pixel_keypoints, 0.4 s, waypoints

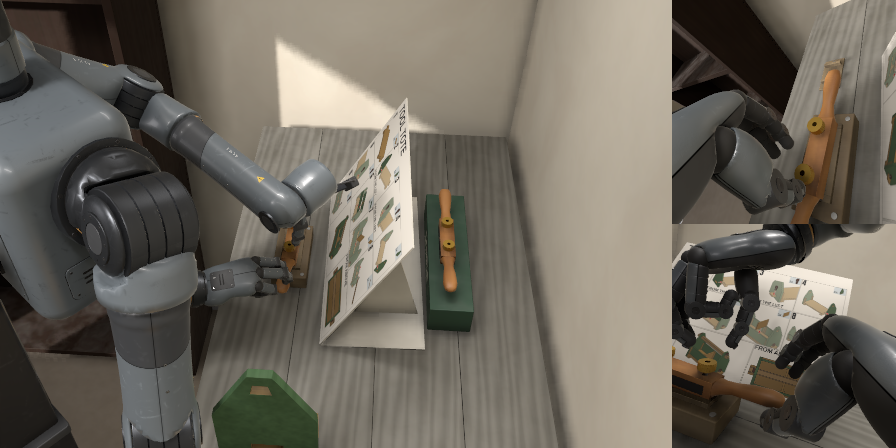R -123 102 1308, 52 21 83, 83 -35 -43, 46, tips 17 15 124, 26 78 125, 6 78 125, -13 40 67. L -91 14 1364, 0 72 69, 60 56 -58, 34, tips 17 -21 124, 26 -72 124, 6 -72 124, -13 -40 66. Base. Camera 1063, 0 -73 -69

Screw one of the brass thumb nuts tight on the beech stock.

R403568522428592521458576519t500500500i500500500r500500499 L449438501460522499443496502t500500500i500500500m500500500r500500500 B500500500
